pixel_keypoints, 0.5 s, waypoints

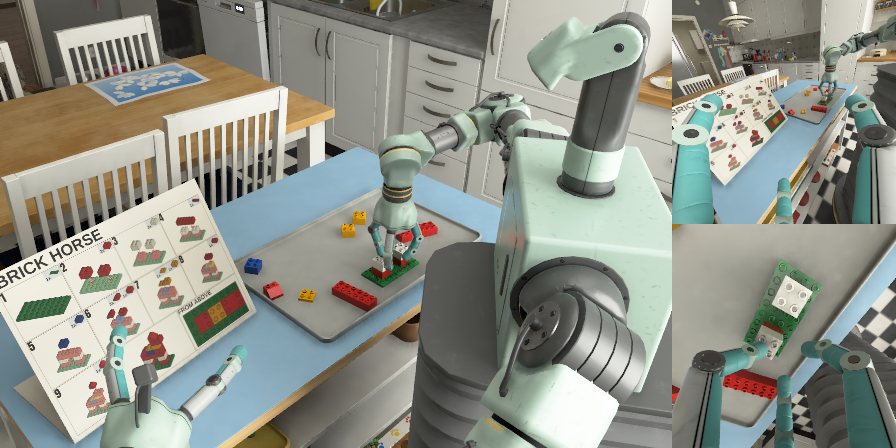R 121 70 1356, -2 84 54, 70 39 -60, 45, tips 0 -30 146, 26 15 146, -26 16 146. L -191 180 756, 7 -41 91, 93 -31 -21, 142, tips 0 82 147, 71 -41 147, -71 -41 147. Base. Camera 1676, 1 -84 -54

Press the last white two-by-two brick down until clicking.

R560492507545551508569572505t500498501i501500500m500500500 L306831499 B500500500
